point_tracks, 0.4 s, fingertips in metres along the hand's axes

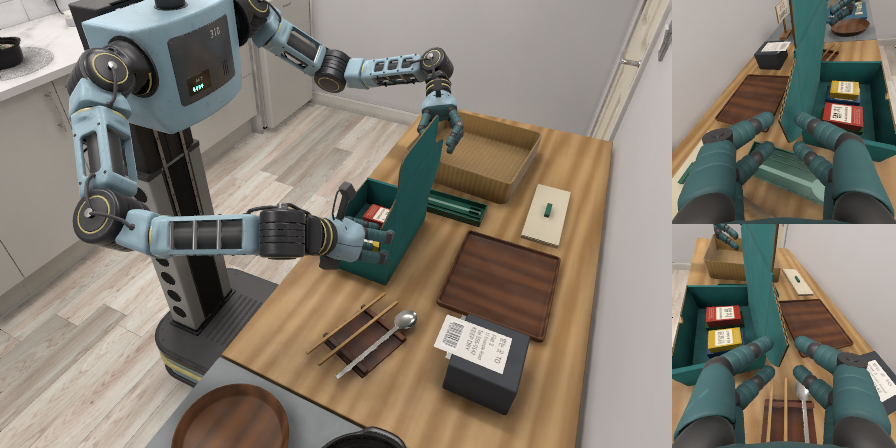R 75 29 817, 69 7 72, 68 30 -67, 21, tips 19 -18 131, 19 19 131, -19 18 131, -19 -18 131. L 246 -183 1066, -2 95 -31, -97 6 25, 20, tips 19 18 131, 19 -18 131, -19 -18 131, -19 18 131. Base. Camera 730, 0 -76 -65
0: (329.9, 236.4, 0.730)
1: (368.5, 235.8, 0.831)
2: (385.3, 243.2, 0.803)
3 thumb: (0.019, -0.018, 0.131)
4 index: (0.019, 0.019, 0.131)
5 middle: (-0.019, 0.018, 0.131)
6 ring: (-0.019, -0.018, 0.131)
10: (437.9, 100.0, 1.104)
11: (431.7, 145.4, 1.071)
12: (449.3, 143.6, 1.061)
13 thumb: (0.019, 0.018, 0.131)
14 index: (0.019, -0.018, 0.131)
15 middle: (-0.019, -0.018, 0.131)
16 ring: (-0.019, 0.018, 0.131)
base: (0.000, 0.000, 0.000)

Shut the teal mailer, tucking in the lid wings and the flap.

0: (335.8, 235.7, 0.754)
1: (372.8, 234.9, 0.854)
2: (389.5, 241.9, 0.826)
3 thumb: (0.019, -0.019, 0.131)
5 middle: (-0.019, 0.019, 0.131)
10: (433.8, 109.3, 1.100)
11: (427.5, 155.0, 1.067)
12: (445.4, 153.2, 1.057)
14 index: (0.019, -0.019, 0.131)
15 middle: (-0.019, -0.019, 0.131)
16 ring: (-0.019, 0.019, 0.131)
